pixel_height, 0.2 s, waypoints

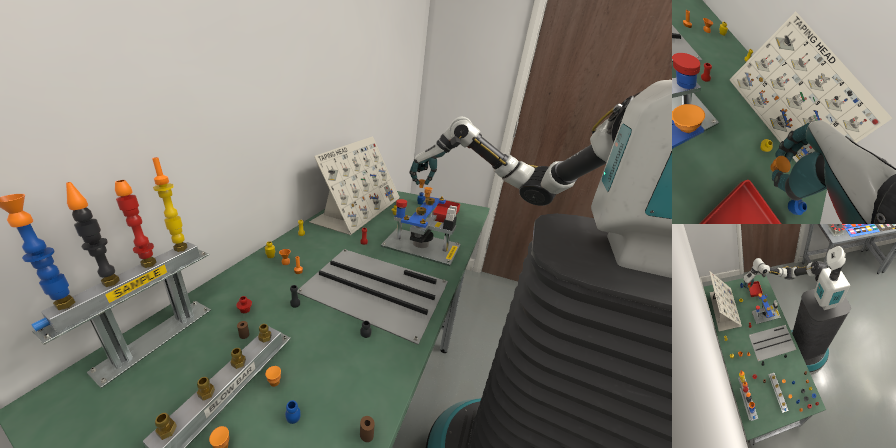R 323 366 1093, -1 100 1, -96 -1 27, 16, tips 15 32 124, 23 63 125, 7 63 125, -10 41 57, -21 41 51. Base. Camera 510, -1 44 90, 100 1 0

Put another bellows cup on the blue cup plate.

R427177168499480500485t501508498i500495499m500496499r500500500l500501499 B500500500
